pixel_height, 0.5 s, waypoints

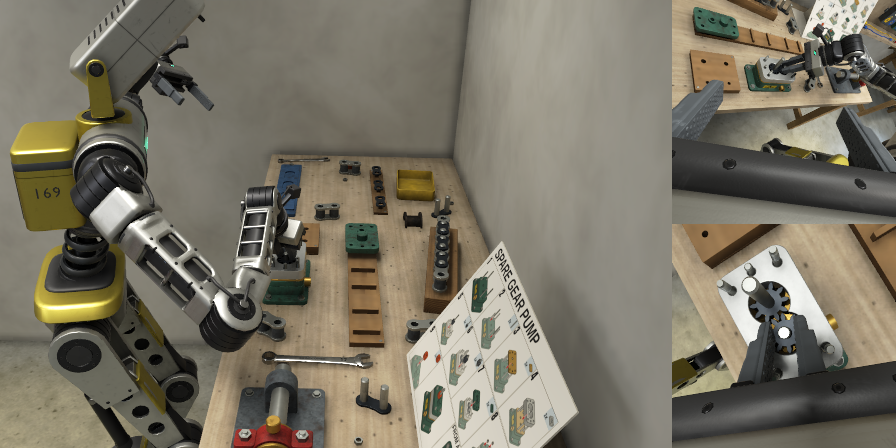R -94 736 1250, 17 84 51, 95 0 -32, 20. L -327 477 1509, 69 47 -54, -40 -37 -84, 110. Base. Camera 826, 1 47 88, 100 -2 0

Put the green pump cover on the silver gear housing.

R284242120500499500500 B500500500
